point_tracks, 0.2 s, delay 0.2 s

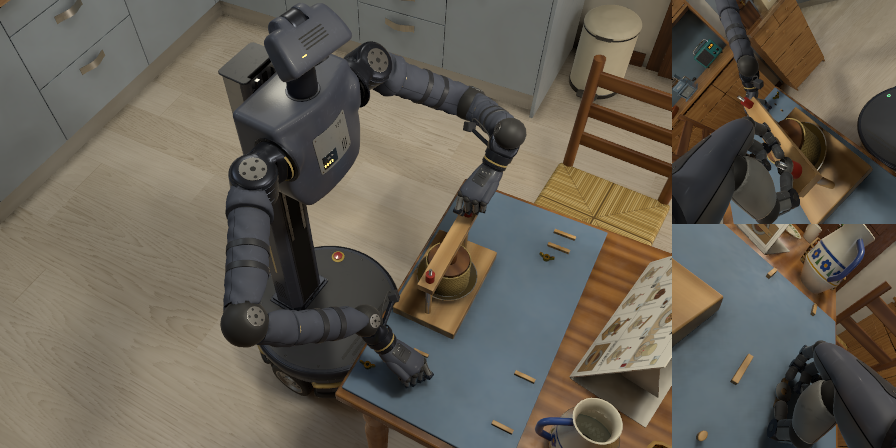R 180 364 1619, 9 61 79, 85 36 -38, 16, tips 17 25 106, 17 69 107, 6 44 74, -10 40 66, -22 39 60. L 333 -36 1659, 7 62 78, 71 -58 40, 9, tips 18 -30 106, 18 -64 107, 6 -45 64, -10 -41 58, -22 -41 52. Base. Camera 2295, -8 -60 -79
0: (408.8, 349.7, 1.525)
1: (402.4, 369.1, 1.626)
2: (415.8, 375.8, 1.612)
3: (0.017, 0.025, 0.106)
4: (0.017, 0.069, 0.107)
5: (0.006, 0.044, 0.074)
6: (-0.010, 0.040, 0.066)
7: (-0.022, 0.039, 0.060)
10: (472.8, 176.1, 1.565)
11: (472.3, 205.2, 1.665)
12: (464.9, 212.0, 1.653)
13: (0.018, -0.030, 0.106)
14: (0.018, -0.064, 0.107)
15: (0.006, -0.045, 0.064)
16: (-0.010, -0.041, 0.058)
17: (-0.022, -0.041, 0.052)
base: (0.000, 0.000, 0.000)

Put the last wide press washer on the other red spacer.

0: (408.6, 350.2, 1.526)
1: (403.8, 370.4, 1.626)
2: (413.7, 375.4, 1.616)
3: (0.018, 0.031, 0.104)
4: (0.018, 0.062, 0.106)
5: (0.006, 0.044, 0.071)
6: (-0.010, 0.040, 0.063)
7: (-0.021, 0.039, 0.057)
10: (472.9, 176.2, 1.565)
11: (472.9, 204.8, 1.665)
12: (464.4, 212.6, 1.652)
13: (0.018, -0.026, 0.106)
14: (0.018, -0.067, 0.107)
17: (-0.021, -0.041, 0.052)
